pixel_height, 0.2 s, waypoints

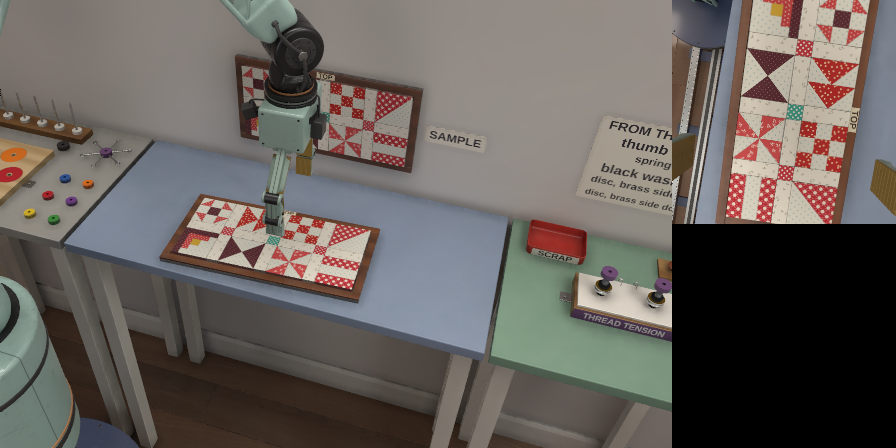R -59 831 985, -2 100 0, 24 0 97, 176. Base. Camera 972, 2 67 74, 100 -3 0

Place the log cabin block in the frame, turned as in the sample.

R305198152500500498500 B500500500
